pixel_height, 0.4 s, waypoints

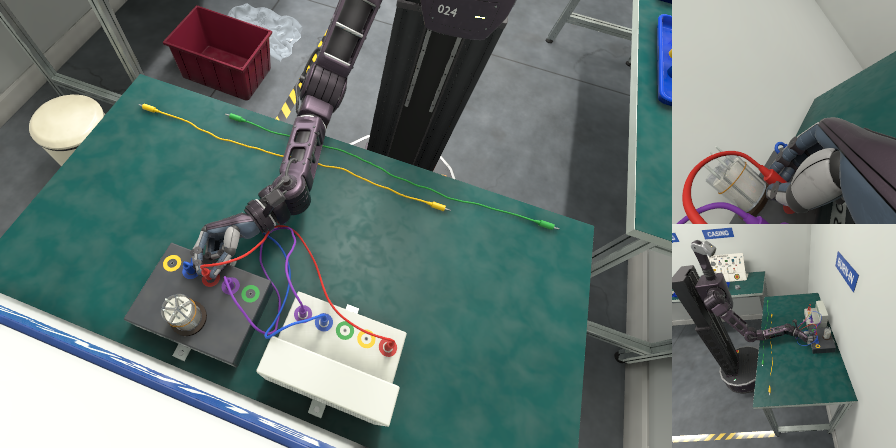R -180 635 220, -22 11 -97, -97 1 23, 7, tips 11 29 105, 19 49 105, 5 49 105, -9 36 47, -18 35 43. Base. Camera 713, 5 90 44, 100 -6 0

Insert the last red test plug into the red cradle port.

R207271072522501495493t504526489i498488495m499489494r500500500l500500500 B500500500
